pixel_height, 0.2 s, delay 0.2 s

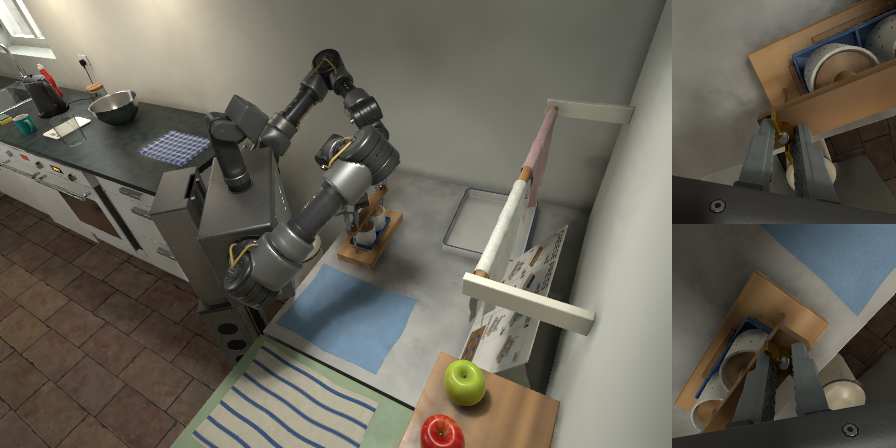R -73 860 962, -1 100 0, -95 -1 -32, 15. L 32 860 1150, 1 100 0, -91 1 -41, 17. Base. Camera 1026, -10 66 75, 99 14 0

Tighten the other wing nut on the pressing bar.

R352224166499520499493 L379184167500504501491 B500500500
